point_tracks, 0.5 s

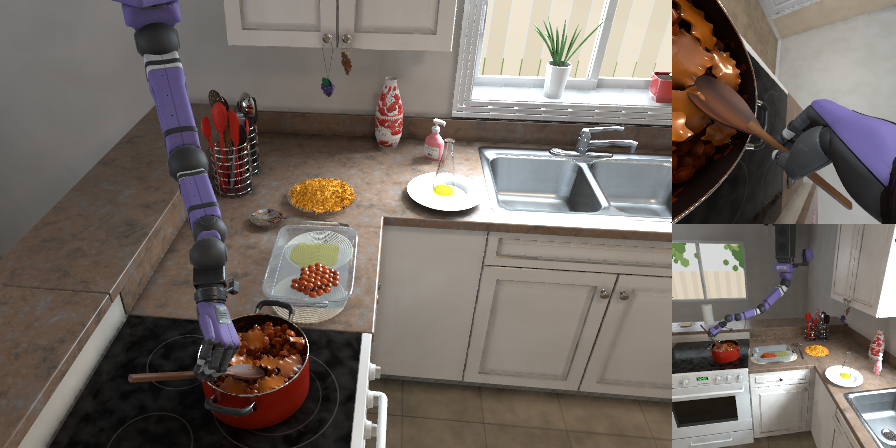R -251 294 1115, -39 92 7, 72 35 -60, 5, tips 16 37 122, 22 56 122, 5 57 123, -12 57 118, -28 55 107. Base. Camera 1032, 0 -83 -55
0: (231.2, 316.7, 1.106)
1: (204.6, 368.4, 1.122)
2: (211.8, 374.7, 1.107)
3: (0.016, 0.037, 0.122)
4: (0.022, 0.056, 0.122)
5: (0.005, 0.057, 0.123)
6: (-0.012, 0.057, 0.118)
7: (-0.028, 0.055, 0.107)
base: (0.000, 0.000, 0.000)

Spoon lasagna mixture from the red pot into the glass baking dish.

0: (235.0, 317.4, 1.118)
1: (210.4, 369.6, 1.132)
2: (216.3, 374.6, 1.120)
3: (0.020, 0.072, 0.101)
4: (0.020, 0.037, 0.114)
5: (0.005, 0.045, 0.117)
6: (-0.011, 0.053, 0.117)
